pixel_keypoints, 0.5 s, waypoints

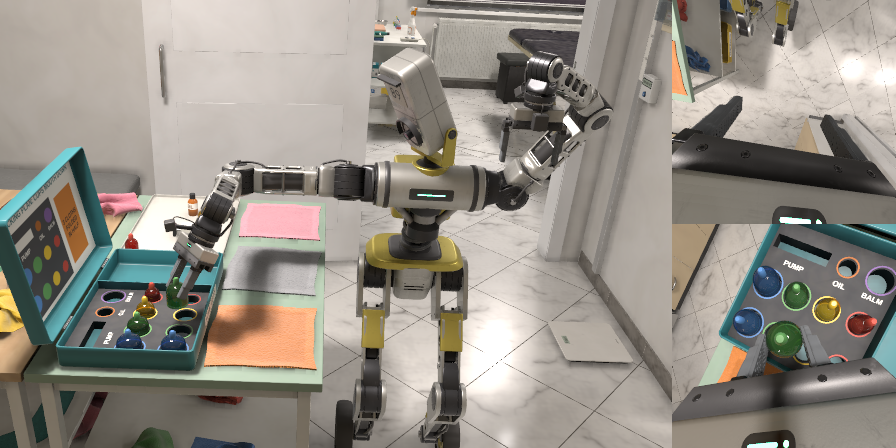R -367 149 1556, -45 89 7, -62 -37 69, 46. L 445 -153 1555, -5 90 43, 100 5 1, 110. Base. Camera 955, 5 -90 -43

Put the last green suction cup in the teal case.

R365551495350630495336613491 L699324500 B500500500
